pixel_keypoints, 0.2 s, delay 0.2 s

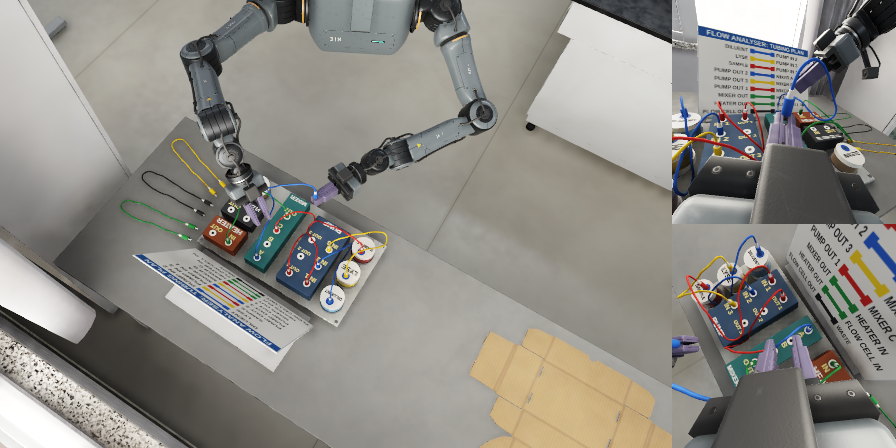R -202 -18 1440, 31 77 55, -80 53 -29, 24. L -54 -69 1493, -80 53 -28, -60 -74 31, 4. Base. Camera 2249, 4 -42 -91

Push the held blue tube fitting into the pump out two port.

R431387479454438481441451480 L514429500478459499481464501 B500500500
